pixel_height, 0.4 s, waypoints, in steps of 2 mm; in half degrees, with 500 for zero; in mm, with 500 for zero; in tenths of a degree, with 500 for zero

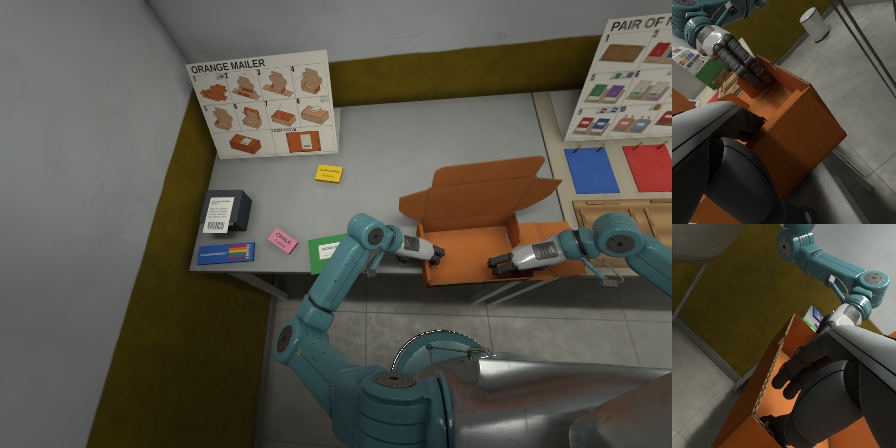R 299 777 179, -26 97 -1, -96 -26 -5, 30, tips 15 24 125, 21 69 125, 4 69 126. L 99 801 217, 12 99 0, -99 12 6, 60, tips 15 -9 124, 21 -84 126, 4 -85 125. Base. Camera 1648, -14 91 38, 99 15 0

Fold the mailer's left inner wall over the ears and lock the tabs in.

R504268435t501500499i500501500m500500500 L416258423499494500517t500508500i500491500m500492500 B500501500
